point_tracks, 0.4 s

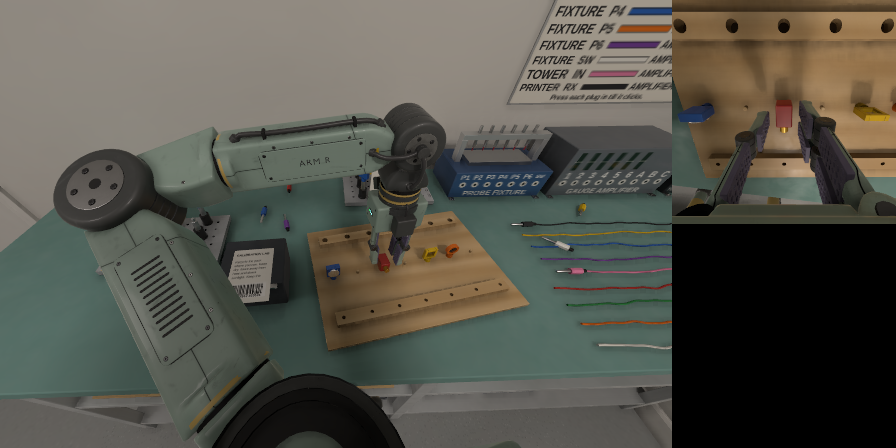R 100 60 496, 0 71 70, 98 -15 14, 34. Base. Camera 452, 0 -71 -70
0: (394.0, 207.8, 0.411)
1: (371.5, 254.6, 0.492)
2: (396.5, 250.3, 0.500)
base: (0.000, 0.000, 0.000)

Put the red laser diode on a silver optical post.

0: (391.7, 217.2, 0.427)
1: (370.3, 261.1, 0.508)
2: (394.6, 256.8, 0.515)
